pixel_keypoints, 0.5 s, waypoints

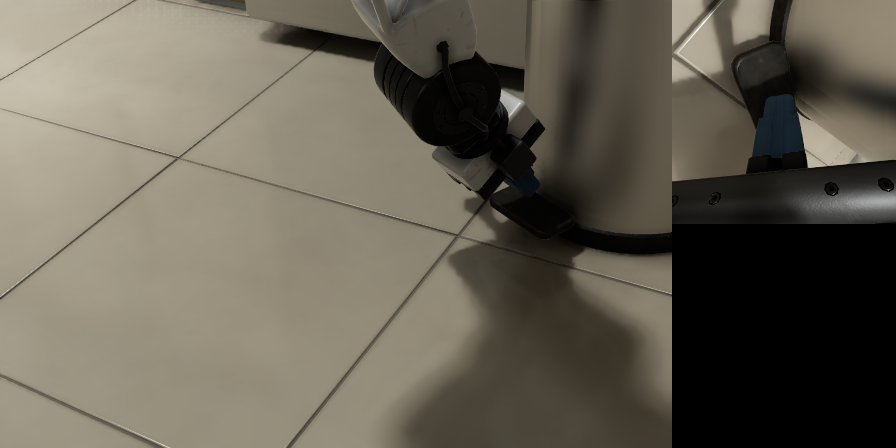R 194 -48 1069, 54 45 71, 63 -77 1, 0. Camera 684, -8 -81 -58

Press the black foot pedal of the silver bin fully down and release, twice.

R634349505676449505691422505
